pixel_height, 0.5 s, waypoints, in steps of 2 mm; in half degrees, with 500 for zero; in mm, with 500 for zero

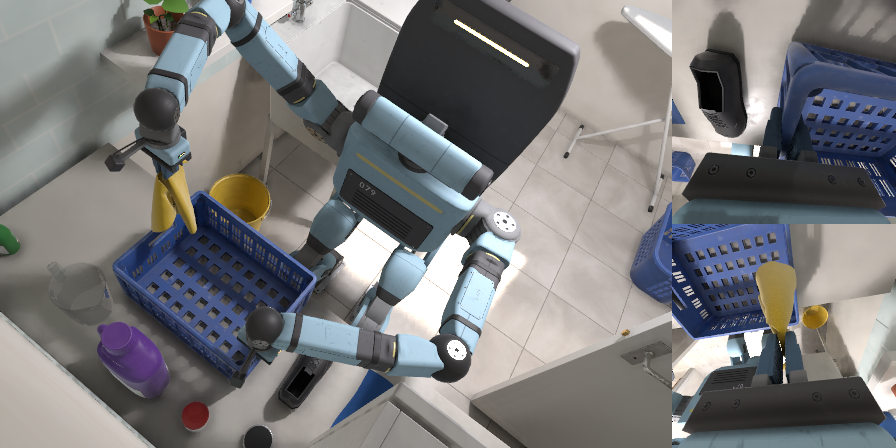R -189 839 599, 0 100 0, -82 0 57, 8. L 44 1101 301, 0 100 0, -82 0 58, 10. Camera 2107, 17 84 51, 98 -20 0

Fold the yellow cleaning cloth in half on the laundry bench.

R118146642500500500492 L258349503500500500490
